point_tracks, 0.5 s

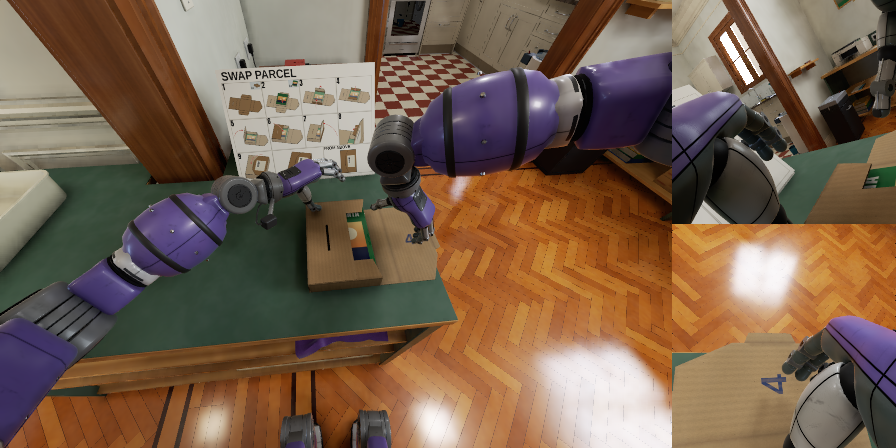R 146 -9 521, -19 36 91, 88 48 0, 96, tips 15 -17 121, 21 97 126, 4 100 126, -12 99 121. L -20 -78 558, 50 27 82, -60 79 11, 78, tips 16 -2 124, 21 -95 126, 4 -95 126, -13 -96 121. Base. Camera 475, 0 -61 -79
0: (427.2, 194.9, 0.412)
1: (376.0, 207.2, 0.521)
2: (419.8, 231.0, 0.521)
3: (0.015, -0.017, 0.121)
4: (0.021, 0.097, 0.126)
5: (0.004, 0.100, 0.126)
6: (-0.012, 0.099, 0.121)
10: (295.8, 169.2, 0.460)
11: (315.4, 207.2, 0.564)
12: (338.9, 175.5, 0.553)
13: (0.016, -0.002, 0.124)
14: (0.021, -0.095, 0.126)
15: (0.004, -0.095, 0.126)
16: (-0.013, -0.096, 0.121)
base: (0.000, 0.000, 0.000)

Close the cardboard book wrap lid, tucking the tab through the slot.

0: (465.7, 196.1, 0.450)
1: (414.9, 219.2, 0.549)
2: (446.3, 224.6, 0.562)
3: (0.015, 0.002, 0.125)
4: (0.021, 0.081, 0.125)
5: (0.004, 0.081, 0.125)
6: (-0.012, 0.083, 0.121)
10: (296.6, 174.4, 0.469)
11: (313.9, 212.1, 0.575)
12: (340.6, 177.3, 0.560)
13: (0.006, 0.011, 0.120)
16: (-0.013, -0.095, 0.121)
